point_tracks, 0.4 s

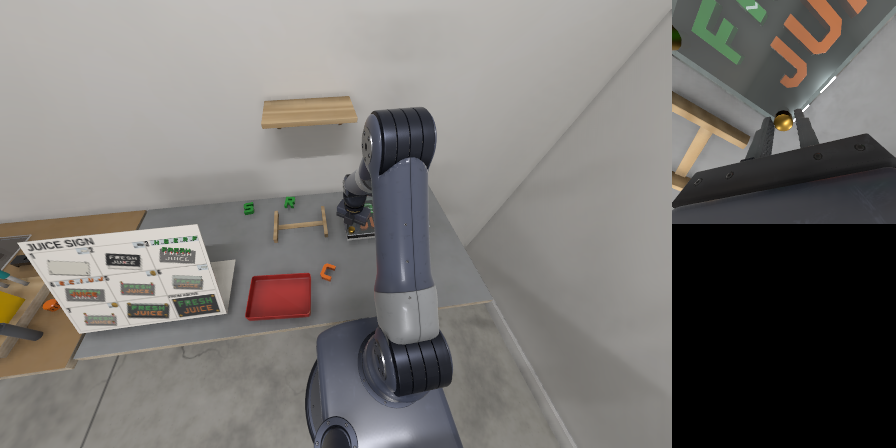R 61 19 861, 0 61 79, 89 36 -28, 32. Base. Head -8 52. Camera 749, 0 -61 -79
0: (352.8, 206.9, 0.766)
1: (344.8, 225.4, 0.868)
2: (357.0, 230.3, 0.853)
base: (0.000, 0.000, 0.000)
head: (-0.139, 0.909)

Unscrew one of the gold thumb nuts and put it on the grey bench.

0: (352.6, 207.0, 0.765)
1: (349.2, 222.7, 0.875)
2: (352.3, 233.3, 0.845)
head: (-0.138, 0.909)
